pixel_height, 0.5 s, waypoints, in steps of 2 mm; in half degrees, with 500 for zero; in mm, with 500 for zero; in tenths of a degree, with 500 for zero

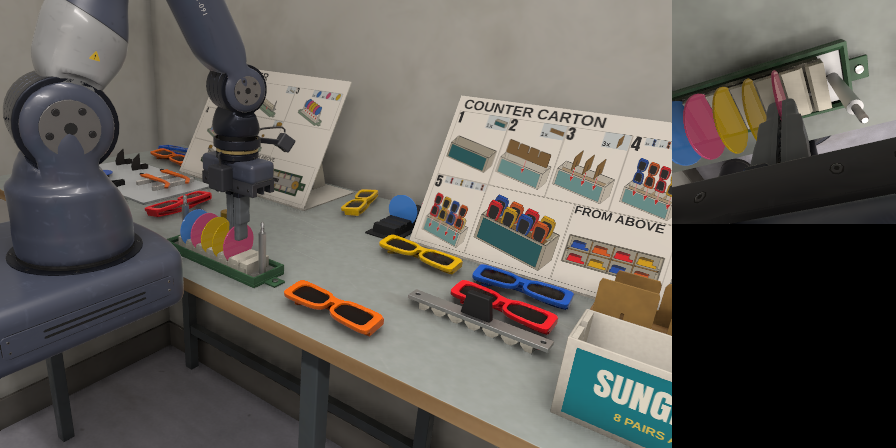R -138 316 787, 0 100 0, 80 0 -60, 1. Base. Camera 1180, 2 35 94, 100 -5 0

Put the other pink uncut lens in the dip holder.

R237231432500500500511 B500500500
